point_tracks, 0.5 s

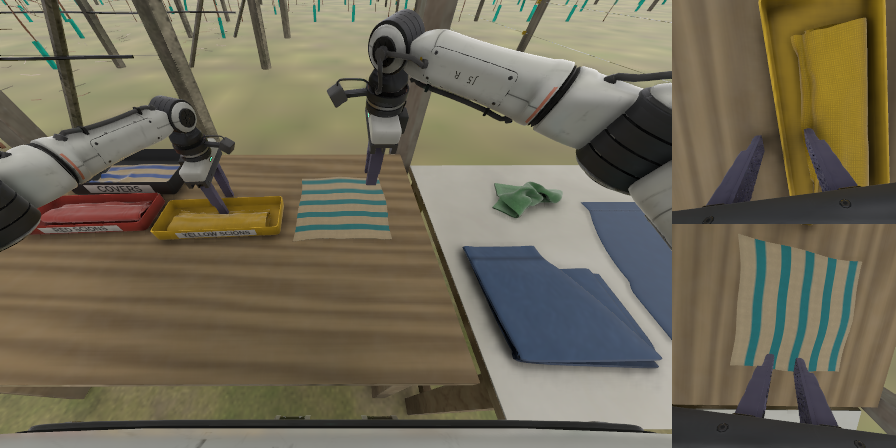R 83 -119 534, 0 52 86, 0 -86 52, 28. L -321 -66 654, 0 58 81, 5 81 -58, 56. Base. Head 0 49. Camera 470, 0 -66 -75
0: (378.3, 129.2, 0.431)
1: (370.7, 180.9, 0.522)
2: (369.0, 166.0, 0.547)
10: (205.6, 168.5, 0.557)
11: (221.8, 210.7, 0.632)
12: (227.9, 191.0, 0.676)
base: (0.000, 0.000, 0.000)
head: (0.000, 0.851)

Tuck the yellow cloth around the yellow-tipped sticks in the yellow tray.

0: (378.1, 129.2, 0.432)
1: (370.5, 180.8, 0.522)
2: (368.9, 165.9, 0.547)
10: (208.1, 165.8, 0.570)
11: (223.7, 207.3, 0.646)
12: (229.4, 188.1, 0.690)
head: (0.002, 0.851)
